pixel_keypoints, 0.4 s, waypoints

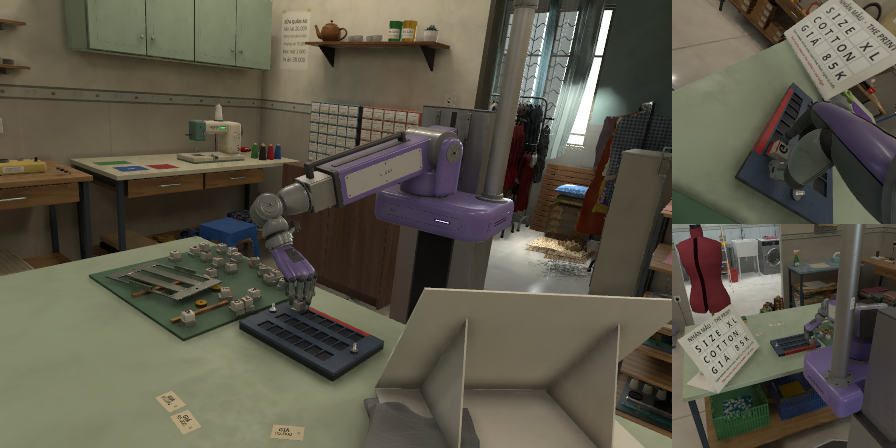R -85 183 1087, -8 96 27, 77 24 -60, 12, tips 15 25 122, 15 70 123, 7 34 84, -9 31 76, -18 32 67. Base. Camera 518, 8 -96 -27

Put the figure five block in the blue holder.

R465518488456588490468596486t500500500i500500500m500501502r500500501l500501503 B500500500
